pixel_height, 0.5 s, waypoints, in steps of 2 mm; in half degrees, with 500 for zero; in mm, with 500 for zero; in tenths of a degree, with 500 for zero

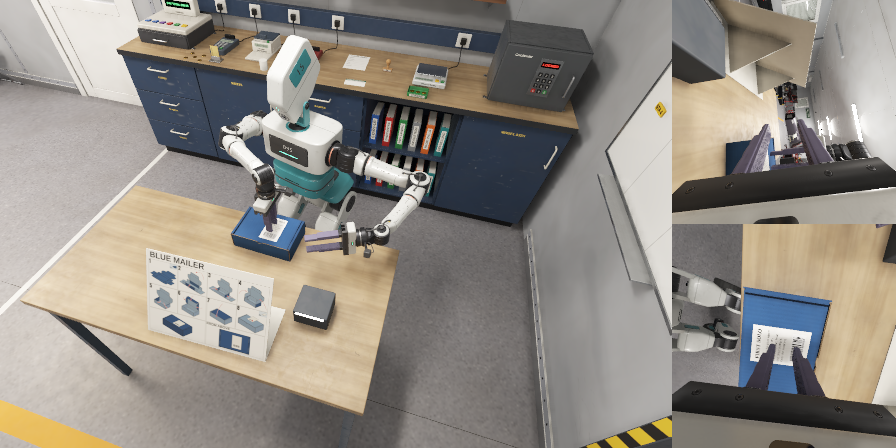R -221 1047 921, 0 100 1, -31 1 -95, 32. L -66 982 779, -99 8 -12, -8 -100 -1, 50. Base. Camera 1952, 2 75 67, 100 -3 0

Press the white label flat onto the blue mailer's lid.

R270231439499500500500 L308243486500500500500 B500500500
